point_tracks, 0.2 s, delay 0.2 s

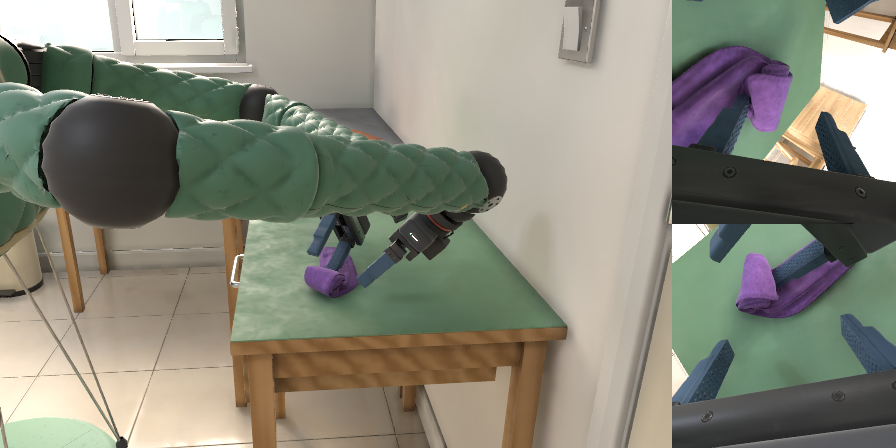R 71 64 929, -61 59 53, 43 -32 85, 106. L -21 61 955, -41 80 -45, -29 -58 -76, 67. Base. Camera 1220, 0 -94 -35
0: (430.8, 218.2, 0.866)
1: (363.9, 278.6, 0.875)
2: (392.4, 249.1, 0.982)
10: (350.9, 203.4, 1.008)
11: (313.7, 245.7, 0.921)
12: (330.1, 273.6, 0.988)
base: (0.000, 0.000, 0.000)

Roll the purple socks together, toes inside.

0: (430.6, 218.0, 0.865)
1: (363.8, 278.5, 0.875)
2: (392.3, 248.9, 0.982)
10: (355.0, 194.2, 1.009)
11: (319.1, 240.4, 0.927)
12: (337.5, 265.7, 0.998)
base: (0.000, 0.000, -0.001)
